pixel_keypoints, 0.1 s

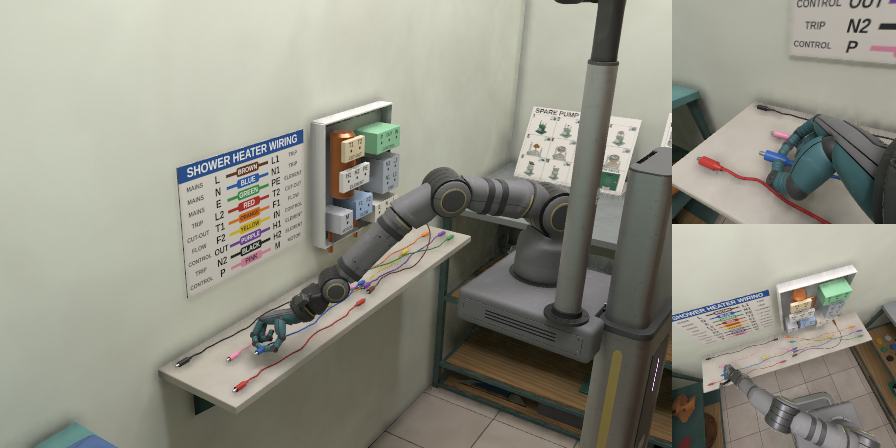R -165 277 1484, -36 90 -24, -81 -18 56, 3, tips 15 26 91, 16 44 93, 5 38 53. Base. Camera 835, 1 -93 -37

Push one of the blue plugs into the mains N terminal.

R429634479408713479402709477t501513493i503486490m500500500
